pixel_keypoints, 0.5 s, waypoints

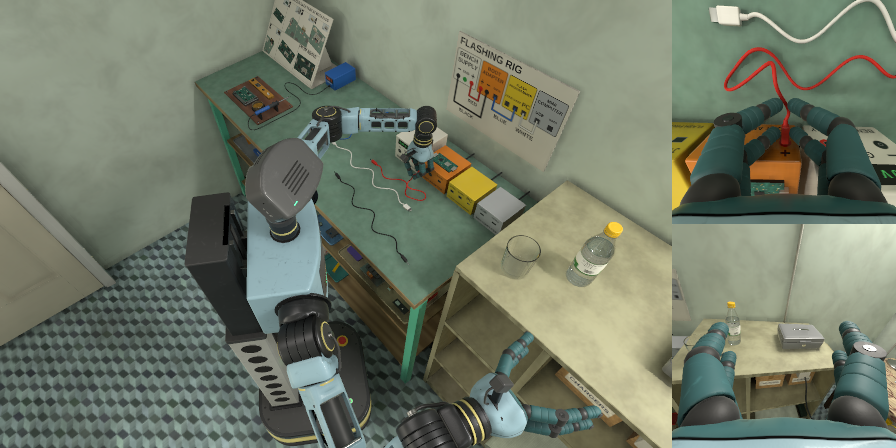R 329 236 653, 92 -31 24, 38 59 -71, 112, tips 19 -66 131, 19 66 131, -19 66 131, -19 -66 131. L 282 -179 1495, 2 63 77, -62 -60 51, 4, tips 19 11 130, 19 -9 130, -19 -11 130, -19 14 131. Base. Camera 1157, -7 -60 -80

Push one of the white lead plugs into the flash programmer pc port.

R649779500684679500748789500 L580378481564406498587433467t500546501i500451501m500454501r500544500 B500500500
